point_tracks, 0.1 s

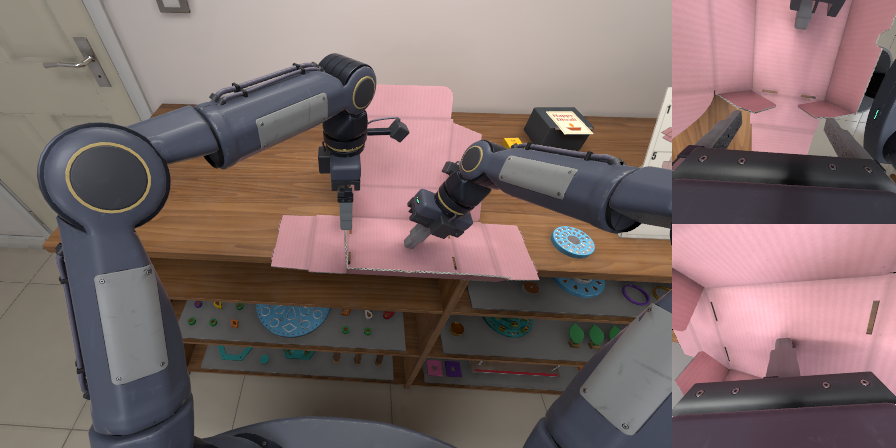R 157 37 684, -41 59 69, 91 31 28, 0. L 19 -45 622, 3 68 73, -1 73 -68, 110. Base. Camera 548, 0 -67 -74
0: (447.0, 204.5, 0.601)
1: (405.9, 239.3, 0.681)
2: (413.9, 242.1, 0.687)
10: (344.2, 146.0, 0.534)
11: (345.3, 224.7, 0.578)
12: (344.3, 177.7, 0.666)
base: (0.000, 0.000, 0.000)

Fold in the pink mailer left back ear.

0: (445.6, 207.5, 0.606)
1: (405.2, 242.0, 0.686)
2: (413.3, 244.7, 0.692)
10: (348.0, 147.4, 0.532)
11: (345.0, 226.0, 0.577)
12: (347.4, 178.5, 0.665)
